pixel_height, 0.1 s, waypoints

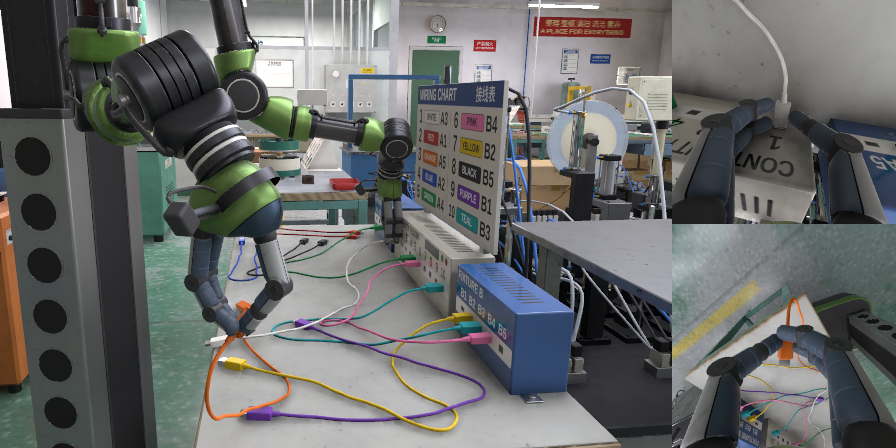R -93 210 519, -1 100 1, -93 -1 37, 1, tips 0 -10 143, 12 1 141, -12 16 147. L 129 323 1319, 2 99 -15, -14 15 98, 15, tips 0 13 144, 12 -19 147, -12 -20 146. Base. Camera 383, 0 22 98, 100 0 0

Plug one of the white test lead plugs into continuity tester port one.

R237319172500499500499t500515492i500497499m500480491 L388236060517508501502t500501500i500501500m500498500 B499500500
